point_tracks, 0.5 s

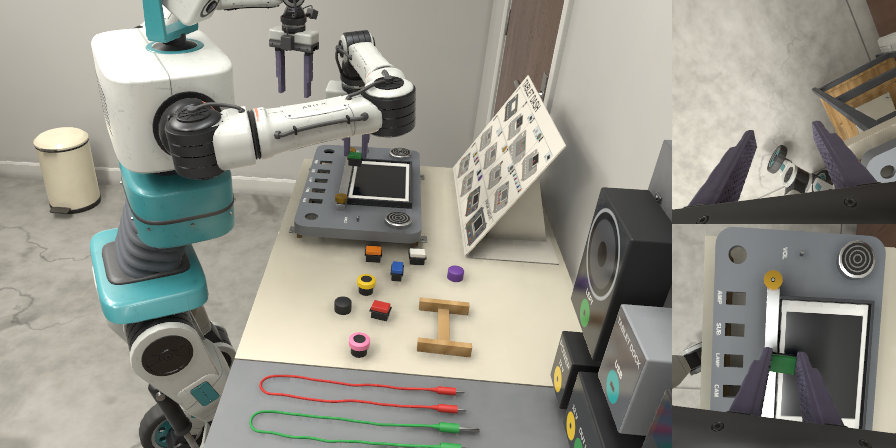R 46 -171 1424, 1 74 68, 98 12 -15, 30. L -116 -375 1717, -2 85 52, 90 24 -36, 70. Base. Camera 720, 2 -85 -52
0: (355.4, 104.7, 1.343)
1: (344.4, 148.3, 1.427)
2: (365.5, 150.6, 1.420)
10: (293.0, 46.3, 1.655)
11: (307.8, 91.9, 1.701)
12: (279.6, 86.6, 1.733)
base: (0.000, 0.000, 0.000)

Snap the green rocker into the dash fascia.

0: (327.1, 94.7, 1.423)
1: (323.2, 136.9, 1.506)
2: (331.6, 137.5, 1.504)
10: (293.0, 46.3, 1.655)
11: (307.8, 91.9, 1.701)
12: (279.6, 86.7, 1.733)
